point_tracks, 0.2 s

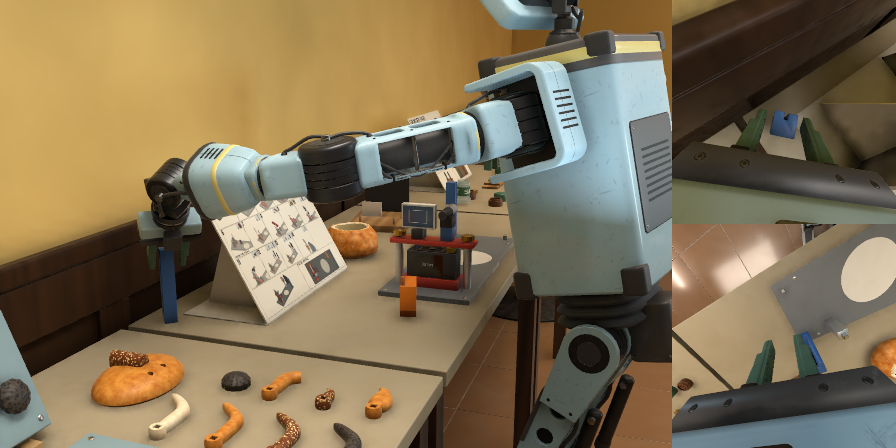R 417 -158 2089, 0 97 23, -60 18 -78, 27. L -329 70 1516, -19 68 71, 93 -10 35, 48. Base. Camera 1376, -2 -97 -22
0: (492.2, 119.4, 2.061)
1: (494.1, 163.1, 2.107)
2: (486.2, 165.3, 2.070)
10: (169.0, 216.9, 1.432)
11: (183.6, 257.1, 1.528)
12: (148.8, 261.0, 1.505)
base: (0.000, 0.000, 0.000)

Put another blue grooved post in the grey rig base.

0: (492.2, 119.4, 2.062)
1: (494.1, 163.2, 2.107)
2: (486.2, 165.3, 2.071)
10: (169.5, 217.0, 1.432)
11: (173.5, 258.3, 1.521)
12: (159.2, 259.8, 1.512)
